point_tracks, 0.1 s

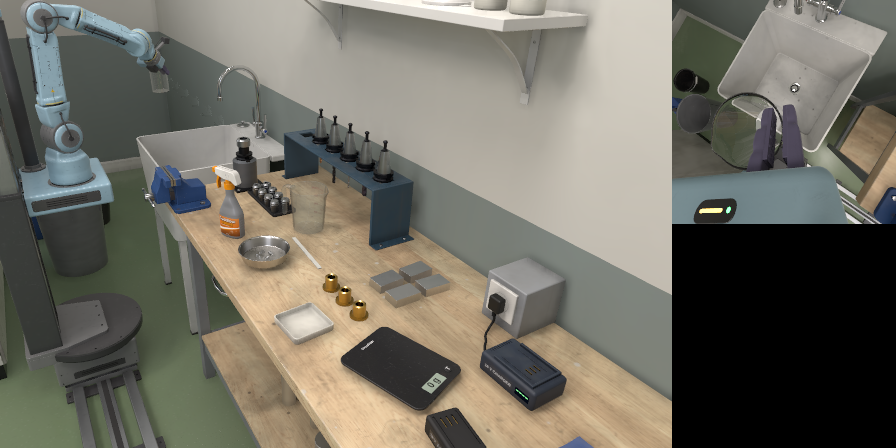R -692 -619 2141, 24 29 93, 94 17 -30, 9. Base. Camera 1693, 2 -89 -46
0: (147.8, 53.3, 2.030)
1: (161.7, 70.3, 2.146)
2: (167.7, 70.9, 2.137)
base: (0.000, 0.000, 0.000)

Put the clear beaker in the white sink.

0: (147.8, 53.2, 2.030)
1: (162.5, 70.4, 2.144)
2: (166.7, 70.8, 2.138)
base: (0.000, 0.029, 0.000)
